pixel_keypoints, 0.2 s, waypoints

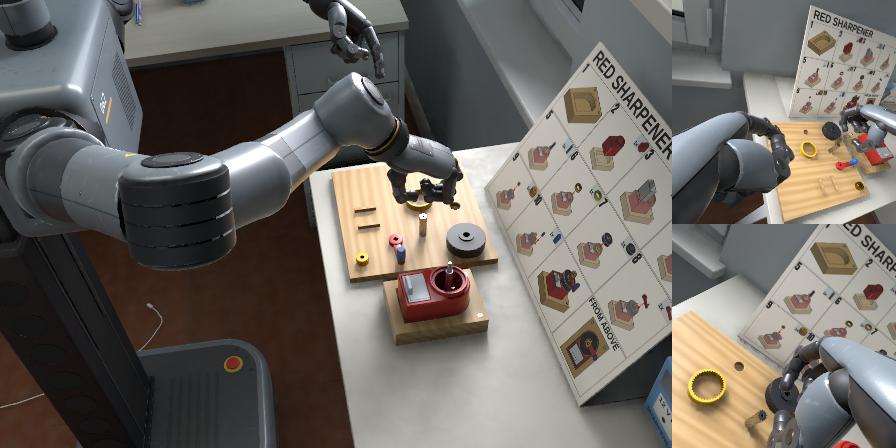R 136 -38 1032, 6 70 71, 99 -11 2, 10, tips 17 28 108, 26 65 109, 6 44 75, -13 41 66. L 10 -261 1134, -13 98 -14, -96 -17 -23, 0, tips 35 -77 94, 29 -110 121, 6 -40 65, -13 -37 60. Base. Camera 1690, -7 -70 -71

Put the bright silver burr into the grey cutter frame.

R590385513576477513599474513t500500500i500500500m500500499r500500500 L514165499t500500500i500500501m500500500r500500500 B500500500
